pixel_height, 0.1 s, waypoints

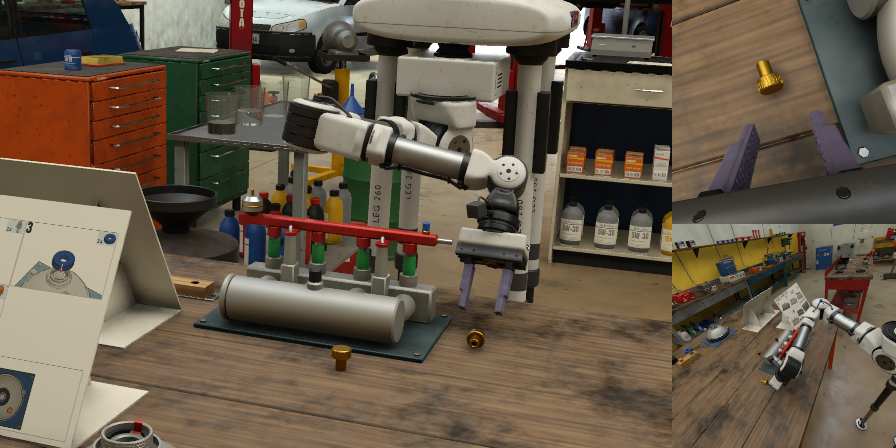R 257 524 1578, -20 84 -51, -92 2 39, 49. Base. Camera 575, 1 24 97, 100 -4 0

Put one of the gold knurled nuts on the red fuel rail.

R479324028480481508500 B500500500
